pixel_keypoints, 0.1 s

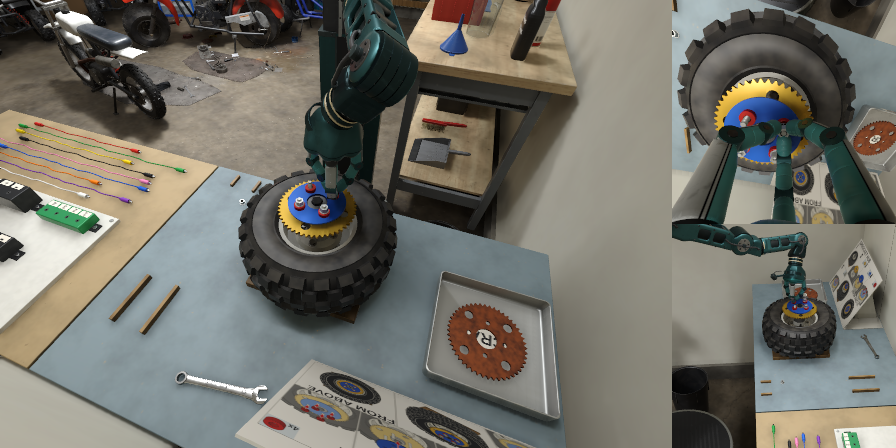R -4 -69 571, -1 63 77, 81 46 -36, 7, tips 0 -12 152, 10 6 152, -10 6 152. Base. Camera 615, 1 -64 -77

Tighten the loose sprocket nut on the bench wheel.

R496359499489439498504448498t500499500i501500500m499500500 B500500500
